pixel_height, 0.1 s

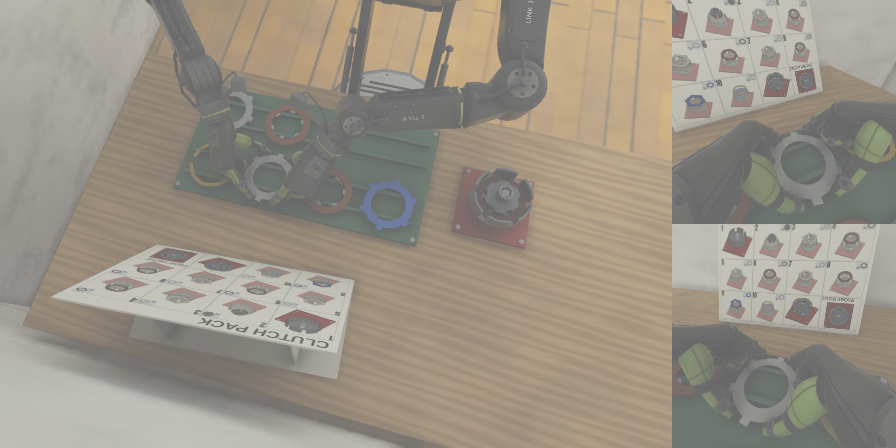R -197 867 393, 56 81 -19, -31 -1 -95, 61, tips 14 -4 124, 15 100 125, 6 43 73, -10 40 64, -21 39 58. L -144 866 375, -55 82 18, 32 1 95, 60, tips 13 4 124, 15 -98 126, 6 -43 72, -10 -40 64, -21 -39 58. Base. Camera 881, -3 95 30, 100 3 0

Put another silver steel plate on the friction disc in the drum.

R254171015500503500504t500495500i500504500m500500501r500500501l500500501 L284181015499501500505t500505500i500495500m500500501r500500501l500500500 B500500500
